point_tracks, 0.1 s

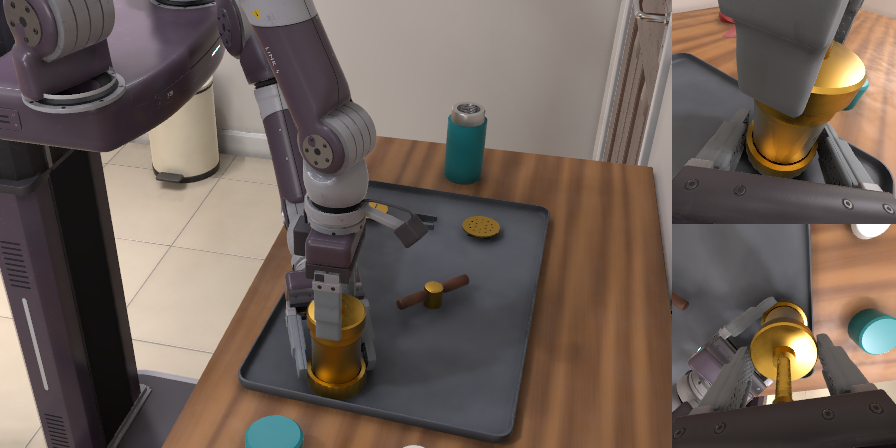R 0 98 1003, 0 83 55, -22 54 -82, 69. L 0 169 1053, 17 83 -54, -98 10 -15, 73. Base. Camera 749, 0 -84 -55
0: (335.7, 221.0, 0.937)
1: (343.4, 283.8, 1.040)
2: (326.8, 330.7, 0.967)
10: (319.7, 276.6, 1.117)
11: (297.5, 364.9, 1.046)
12: (371.9, 355.5, 1.060)
base: (0.000, 0.000, 0.000)

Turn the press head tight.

0: (335.5, 221.4, 0.938)
1: (345.2, 287.7, 1.035)
2: (324.2, 327.9, 0.972)
10: (319.8, 276.8, 1.117)
11: (301.7, 364.6, 1.046)
12: (368.1, 356.3, 1.059)
